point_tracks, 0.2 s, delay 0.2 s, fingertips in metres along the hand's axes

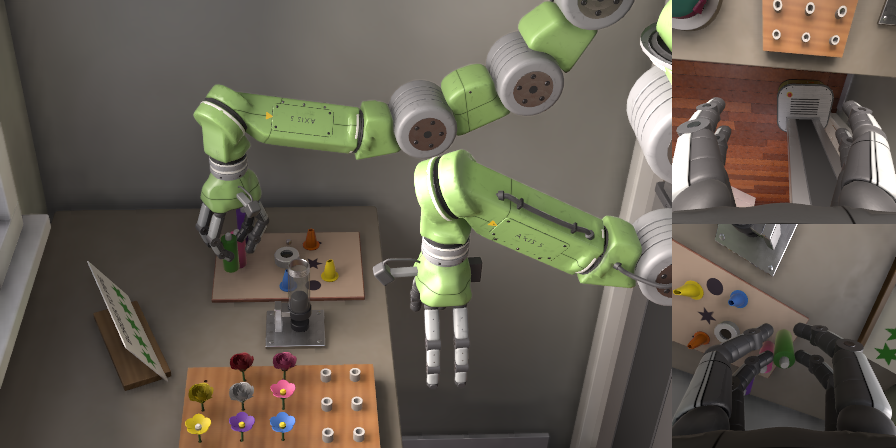R -170 34 1708, -1 80 60, -84 33 -44, 22, tips 18 -19 147, 18 19 146, -18 20 147, -18 -21 147. L 138 155 1387, 0 80 60, -8 -60 79, 126, tips 18 74 147, 18 -74 147, -18 -74 147, -18 74 147. Base. Camera 1168, 0 -80 -60
0: (229.2, 184.5, 1.635)
1: (244.2, 239.2, 1.717)
2: (222.2, 247.5, 1.699)
3 thumb: (0.018, -0.019, 0.147)
4 index: (0.018, 0.019, 0.146)
5 middle: (-0.018, 0.020, 0.147)
6 ring: (-0.018, -0.021, 0.147)
10: (442.3, 269.6, 1.314)
11: (428.0, 301.8, 1.445)
12: (445.7, 376.5, 1.329)
13 thumb: (0.018, 0.074, 0.147)
14 index: (0.018, -0.074, 0.147)
15 middle: (-0.018, -0.074, 0.147)
16 ring: (-0.018, 0.074, 0.147)
base: (0.000, 0.000, 0.000)

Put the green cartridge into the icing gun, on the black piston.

0: (254.2, 164.2, 1.560)
1: (269.1, 222.3, 1.642)
2: (246.0, 231.0, 1.624)
5 middle: (-0.018, 0.017, 0.147)
6 ring: (-0.018, -0.019, 0.146)
10: (442.7, 269.5, 1.314)
11: (428.3, 301.8, 1.444)
12: (446.0, 376.4, 1.329)
